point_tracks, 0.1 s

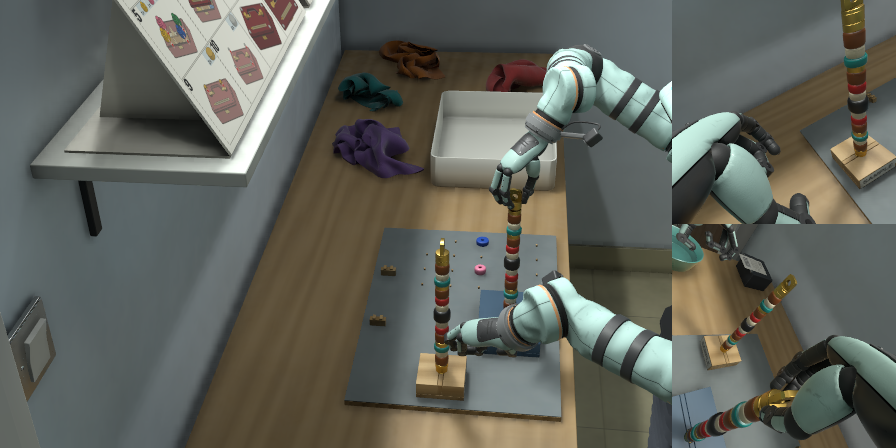R 303 -40 1680, 5 84 54, -92 25 -30, 15, tips 13 26 104, 18 53 105, 3 54 104. L 217 193 1498, 12 54 84, 98 6 -18, 29, tips 13 -11 91, 13 -68 91, 5 -37 62. Base. Camera 1176, -5 -84 -54
0: (518.8, 135.7, 1.616)
1: (524.5, 196.7, 1.685)
2: (506.2, 201.7, 1.675)
3: (0.013, 0.026, 0.104)
4: (0.018, 0.053, 0.105)
5: (0.003, 0.054, 0.104)
10: (480.0, 314.9, 1.398)
11: (496.6, 353.0, 1.493)
12: (463.7, 350.3, 1.502)
13: (0.013, -0.011, 0.091)
14: (0.013, -0.068, 0.091)
15: (0.005, -0.037, 0.062)
base: (0.000, 0.000, 0.000)

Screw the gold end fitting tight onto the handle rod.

0: (517.9, 136.1, 1.616)
1: (520.5, 199.1, 1.680)
2: (508.6, 200.0, 1.680)
3: (0.014, 0.037, 0.101)
4: (0.017, 0.047, 0.103)
5: (0.004, 0.051, 0.103)
10: (479.6, 315.1, 1.398)
11: (496.2, 353.2, 1.493)
12: (463.4, 350.5, 1.502)
14: (0.013, -0.067, 0.091)
